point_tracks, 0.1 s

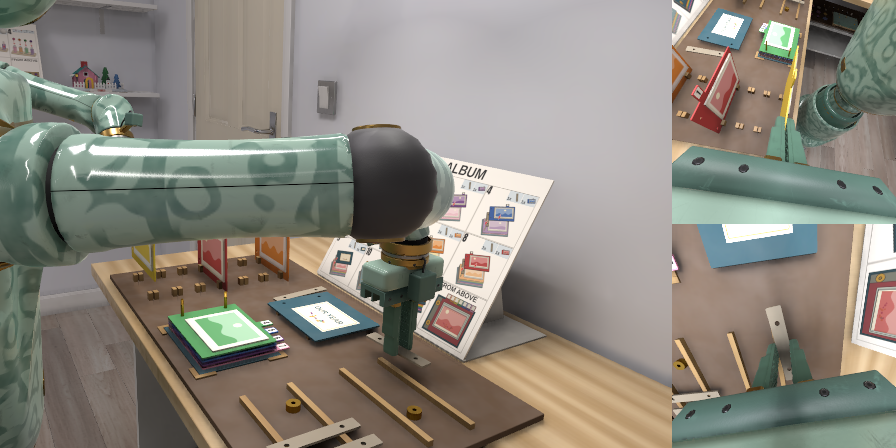R 86 164 785, -4 97 25, 78 -13 61, 17. L -376 -36 1043, 35 85 -39, -84 9 -54, 1. Camera 401, 5 -97 -25
0: (403.6, 259.3, 0.754)
1: (387.5, 345.3, 0.773)
2: (406.5, 338.5, 0.796)
10: (117.3, 150.8, 1.090)
11: (124.3, 203.7, 1.038)
12: (136.2, 202.9, 1.049)

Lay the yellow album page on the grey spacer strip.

0: (382.0, 253.9, 0.761)
1: (371.3, 338.3, 0.783)
2: (380.3, 333.9, 0.798)
10: (120.9, 135.6, 1.089)
11: (126.1, 186.7, 1.032)
12: (137.4, 187.0, 1.044)
